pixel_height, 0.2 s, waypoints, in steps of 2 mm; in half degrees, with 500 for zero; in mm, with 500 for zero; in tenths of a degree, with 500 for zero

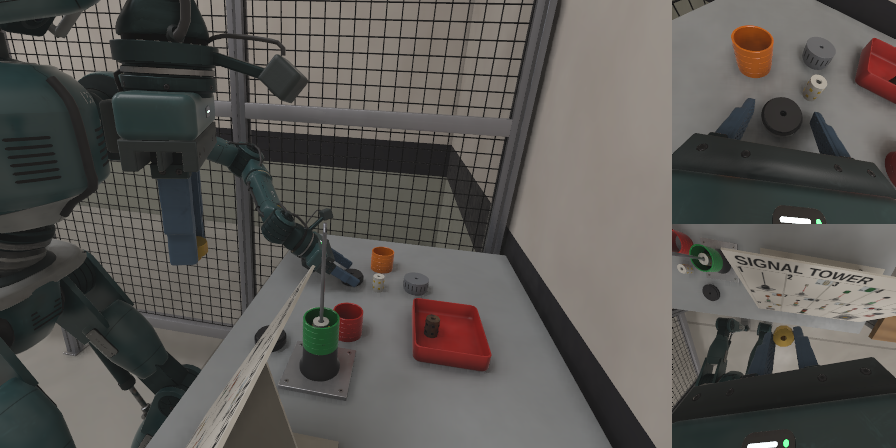R -121 133 289, 0 100 1, 19 1 -98, 27. L 54 431 792, 81 58 12, 15 0 -99, 78. Base. Camera 1217, 2 36 93, 100 -5 0

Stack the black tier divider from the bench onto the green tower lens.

R186239542500500500473 L349272392 B500500500
